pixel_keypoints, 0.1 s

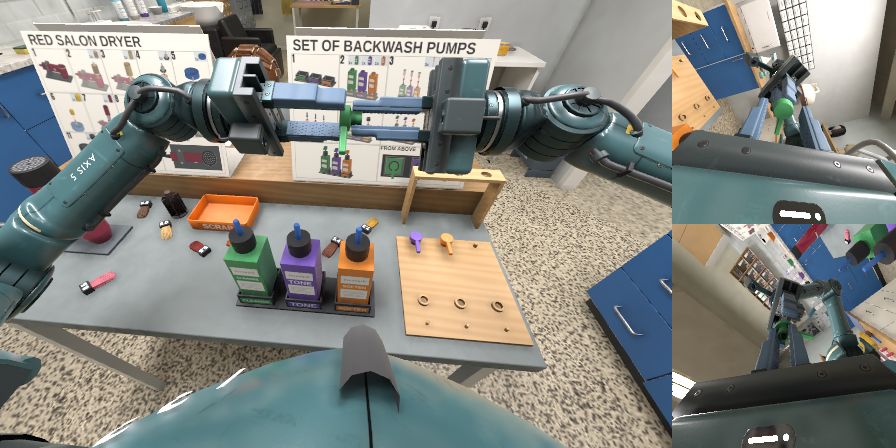R 30 -119 290, -100 -6 7, -4 96 26, 14. L 0 -122 291, 99 8 -9, -7 -27 -96, 44. Base. Head 5 46. Camera 465, 0 -70 -72

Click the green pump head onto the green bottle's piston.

R634347500525328507524356494 L402334498 B500500500
